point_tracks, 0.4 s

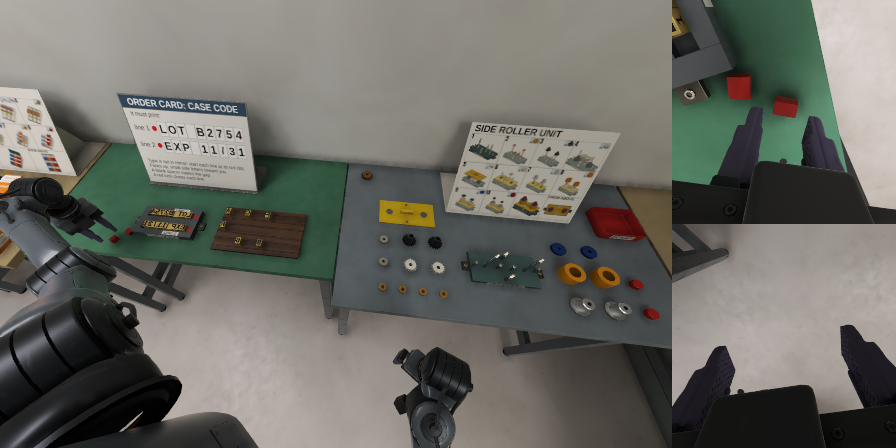R 201 384 638, 0 52 85, 74 57 -35, 94. L -741 27 799, 1 52 86, -57 70 -42, 37. Base. Head 42 59. Camera 1606, 0 -52 -85
0: (429.0, 372.9, 0.535)
1: (395.4, 356.4, 0.658)
2: (433.5, 391.4, 0.618)
10: (69.0, 210.5, 0.697)
11: (94.8, 238.0, 0.787)
12: (111.8, 225.3, 0.811)
base: (0.000, 0.000, 0.000)
head: (0.734, 1.021)

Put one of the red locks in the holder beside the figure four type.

0: (428.8, 372.8, 0.535)
1: (395.3, 356.3, 0.658)
2: (433.4, 391.3, 0.618)
10: (74.3, 214.0, 0.713)
11: (99.0, 240.5, 0.804)
12: (115.4, 227.9, 0.828)
head: (0.731, 1.022)
